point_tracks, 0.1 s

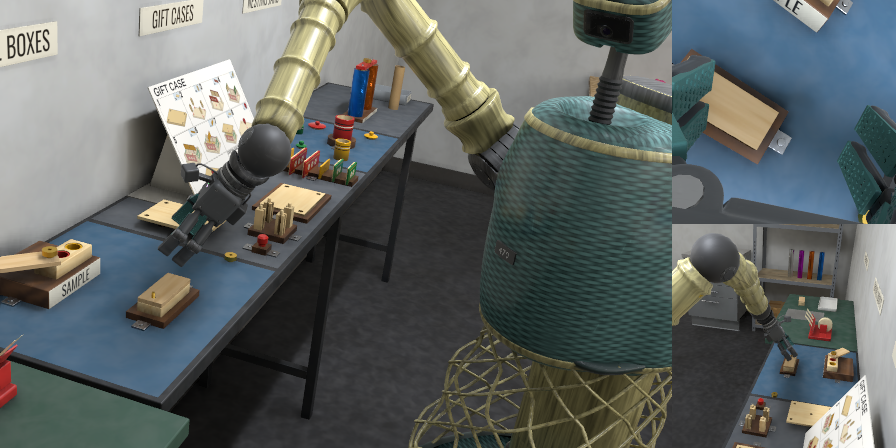R -275 26 1320, -69 64 35, 2 -47 88, 101. Base. Camera 1485, 14 -91 -39
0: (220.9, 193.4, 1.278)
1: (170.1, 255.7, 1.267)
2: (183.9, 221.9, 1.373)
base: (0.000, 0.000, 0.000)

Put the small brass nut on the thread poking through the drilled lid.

0: (229.7, 176.1, 1.325)
1: (196.2, 241.1, 1.327)
2: (195.6, 215.7, 1.404)
